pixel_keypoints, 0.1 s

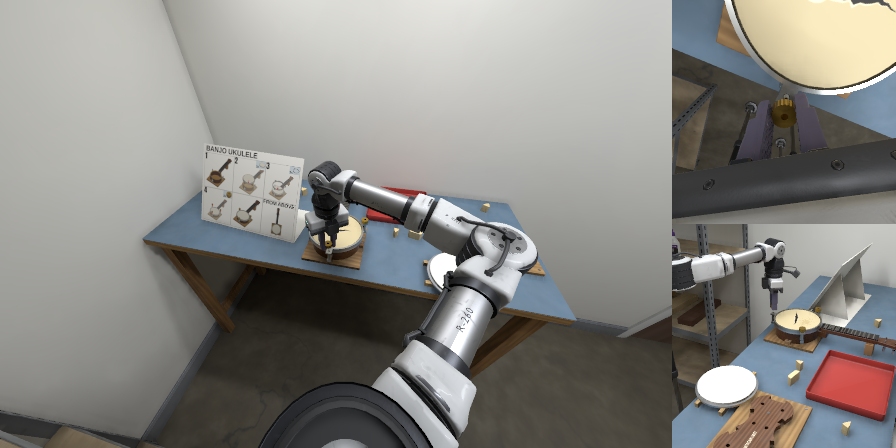R -24 60 674, 0 75 66, 91 -27 31, 22. Base. Camera 598, 0 -75 -66

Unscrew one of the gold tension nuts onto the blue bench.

R494474480492522490498521475 B500500500
